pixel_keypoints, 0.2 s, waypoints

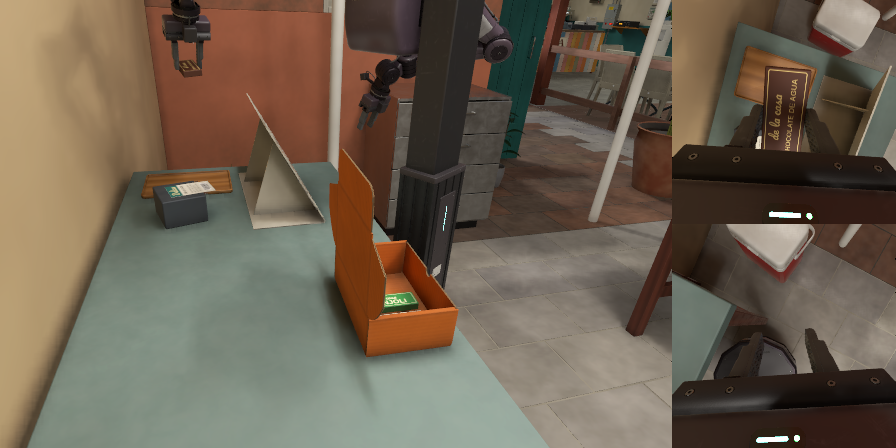R 108 -361 1621, -31 70 64, 68 -31 66, 48. L -398 -430 1197, -19 71 68, 88 -18 43, 48. Base. Camera 1314, 4 -89 -45

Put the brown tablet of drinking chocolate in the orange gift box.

R540307501 L350192501364260500341261502 B494500508
